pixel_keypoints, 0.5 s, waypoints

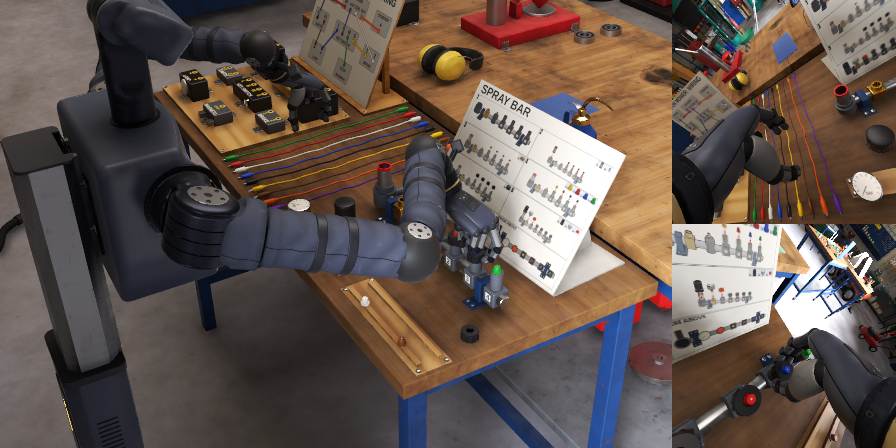R 270 54 1779, 5 83 55, 85 25 -46, 25, tips 13 26 124, 24 65 125, 7 68 125, -10 43 56, -22 42 51. L -57 -227 2034, 5 83 55, -79 37 -48, 60, tips 15 -9 124, 24 -84 125, 6 -85 126, -10 -40 66, -21 -39 60. Base. Camera 1985, -5 -83 -55

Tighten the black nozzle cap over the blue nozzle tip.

R641463499634539497644544501t507521494i498492497m498487495r500500500l500500500 L469269499459352500487337499t500500500i500500500m500500500r500500500l499500499 B500500500
